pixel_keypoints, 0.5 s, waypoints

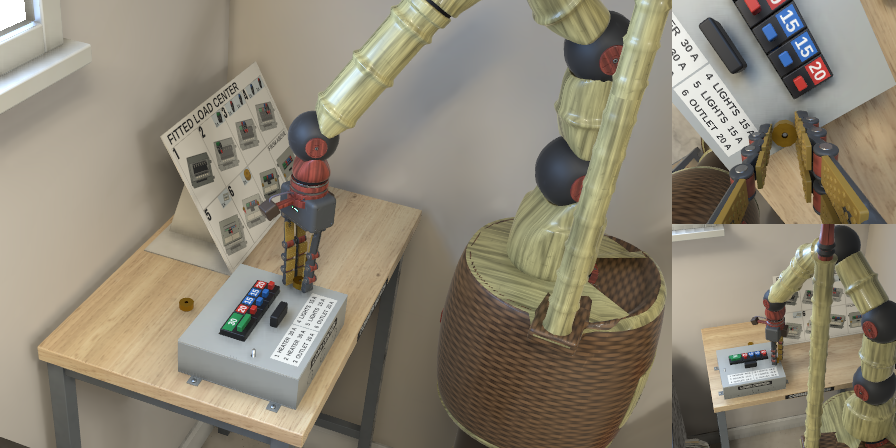R -62 93 1498, -10 84 54, -65 -46 60, 24. Camera 975, 10 -84 -53

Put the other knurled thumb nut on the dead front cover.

R469491499475588496455564503
